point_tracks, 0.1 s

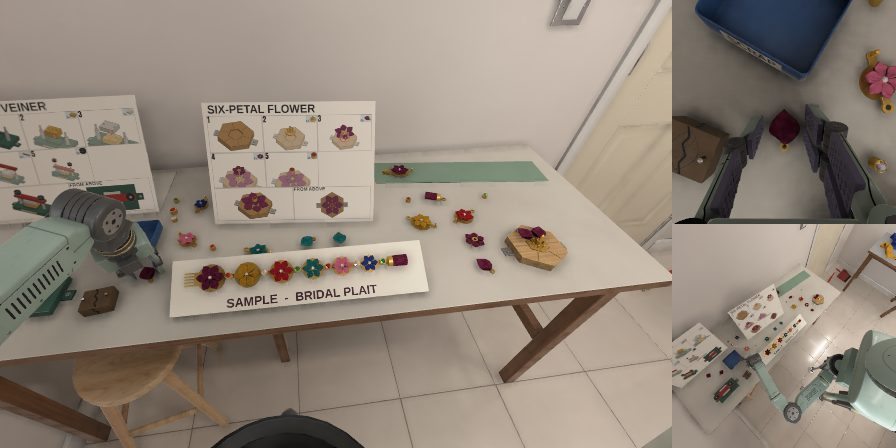R -427 100 673, -21 46 86, 80 -43 43, 43. Base. Camera 569, 0 -71 -70
0: (121.5, 246.7, 0.570)
1: (127.1, 275.2, 0.659)
2: (157.6, 261.2, 0.686)
base: (0.000, 0.000, 0.000)

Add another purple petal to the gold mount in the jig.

0: (121.8, 247.1, 0.570)
1: (130.5, 274.0, 0.663)
2: (154.7, 262.9, 0.684)
